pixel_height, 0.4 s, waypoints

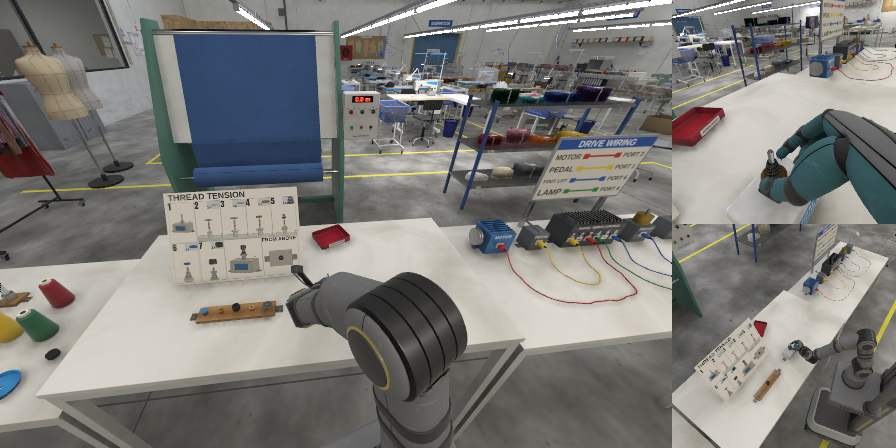R -21 545 502, -28 65 70, 93 0 37, 15, tips 12 20 104, 13 59 106, 5 37 62. Base. Camera 636, 0 57 82, 100 0 0

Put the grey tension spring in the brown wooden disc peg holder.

R327279090500500500492t500505500i500493500m500500500 B500500500
